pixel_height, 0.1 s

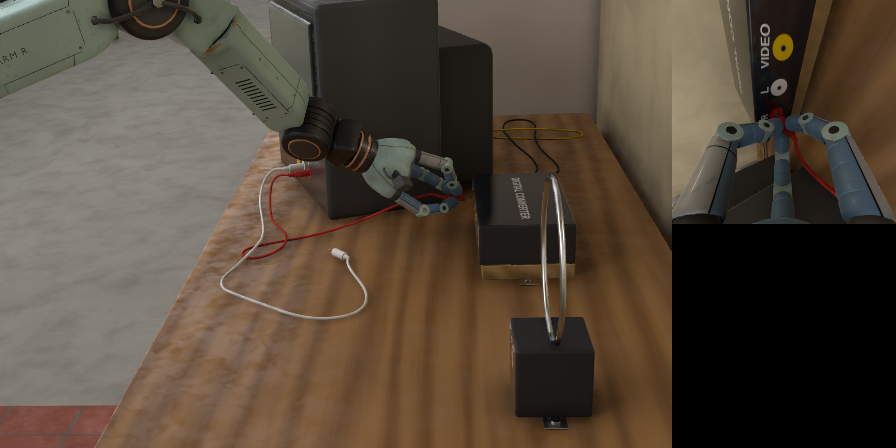R 150 511 1457, 85 51 16, -53 74 43, 6, tips 0 -10 143, 11 4 144, -11 4 144. Base. Camera 569, -2 35 94, 100 6 0

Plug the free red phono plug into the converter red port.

R452193058512500499494t500500500i493499497m507499497 B500500500
